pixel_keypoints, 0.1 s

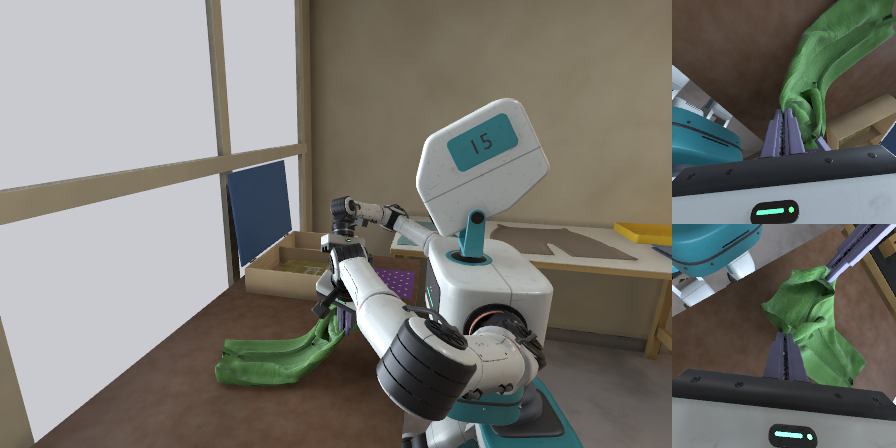R 24 199 1032, 1 96 -28, -85 -13 -50, 3. L 25 244 866, 0 68 74, -86 -37 34, 4. Base. Camera 631, 0 -96 -27

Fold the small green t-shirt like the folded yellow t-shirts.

R509536500512597494507598500 L513607494509643494515647499 B500500500
